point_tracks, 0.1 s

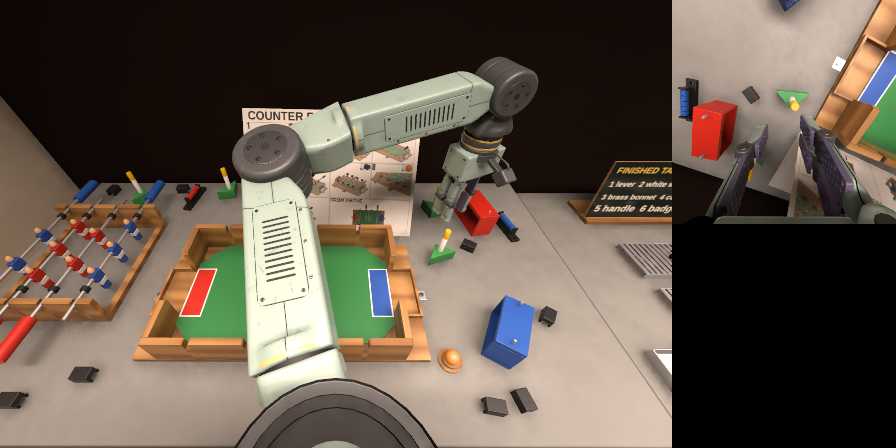R 252 -37 600, 0 69 72, -92 29 -27, 40. Base. Head 0 46. Camera 549, 0 -69 -72
0: (471.6, 157.8, 0.514)
1: (463.1, 202.1, 0.609)
2: (440.7, 209.7, 0.592)
base: (0.000, 0.000, 0.000)
head: (-0.001, 0.804)

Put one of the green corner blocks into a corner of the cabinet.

0: (473.1, 165.9, 0.500)
1: (464.1, 210.2, 0.594)
2: (441.2, 218.1, 0.578)
head: (0.000, 0.802)
